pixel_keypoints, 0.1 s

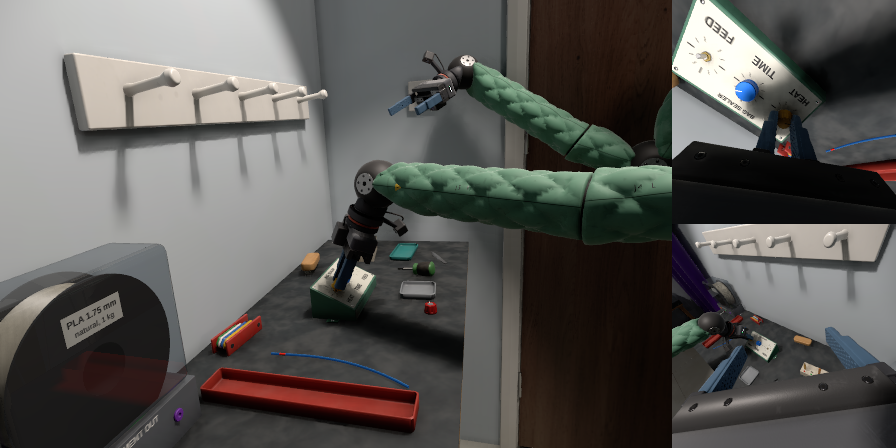R 180 -294 1088, -79 56 -26, -43 -21 88, 110. L 8 110 840, -33 88 35, 13 41 -90, 18. Camera 377, -8 -97 -23

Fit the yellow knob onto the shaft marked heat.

R602296500584328500555330500 L524504501504587511502579491
